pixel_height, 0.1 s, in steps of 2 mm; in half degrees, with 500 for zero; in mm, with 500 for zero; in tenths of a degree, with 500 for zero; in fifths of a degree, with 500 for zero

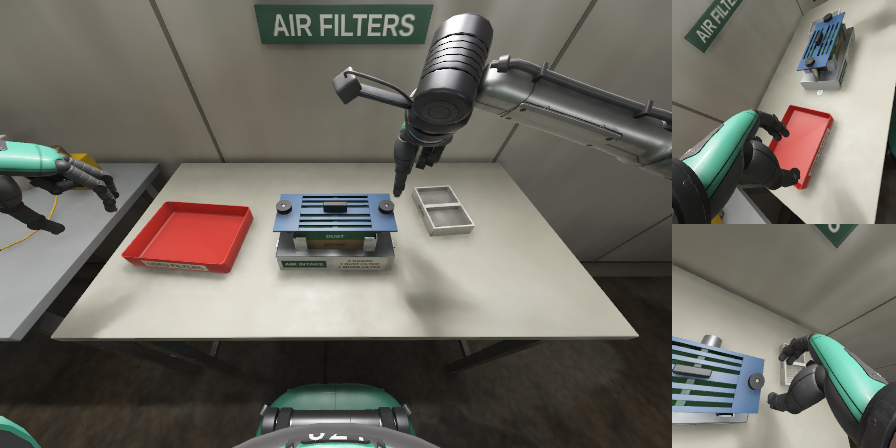R 120 260 333, -1 100 0, 32 0 95, 53, tips 15 12 124, 24 79 126, 6 82 125, -10 40 66, -21 39 60. L -395 255 238, -1 100 -1, -66 -1 -75, 52, tips 15 -13 124, 24 -79 126, 6 -82 125, -10 -40 67, -21 -39 60. Base. Head 0 41. Camera 1274, 0 76 65, 100 0 0

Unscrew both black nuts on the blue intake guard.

R395183499500533499495t500503500i500498500m500496500r500500500l500500500 L111209507500537499497t500499500i500502500m501502500r500500500l499500501 B500500500
